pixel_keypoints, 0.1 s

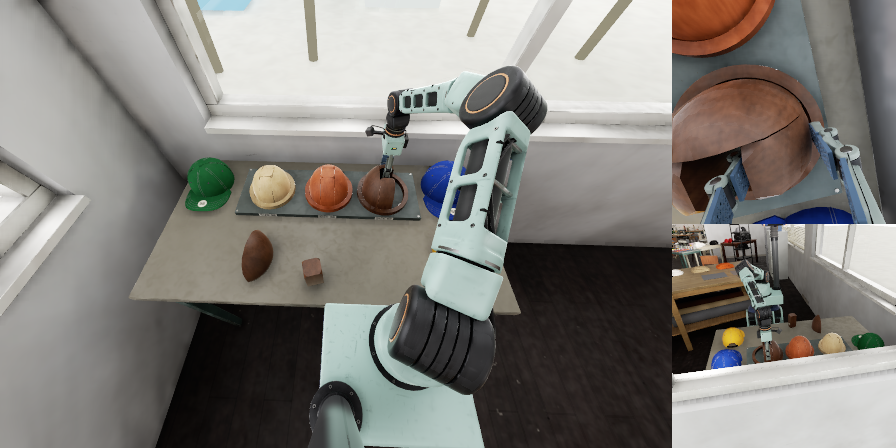R 193 -209 894, 0 53 85, 4 -85 53, 66. Base. Camera 730, 0 -53 -85

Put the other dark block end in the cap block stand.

R553384500548435496546407504 B500500500
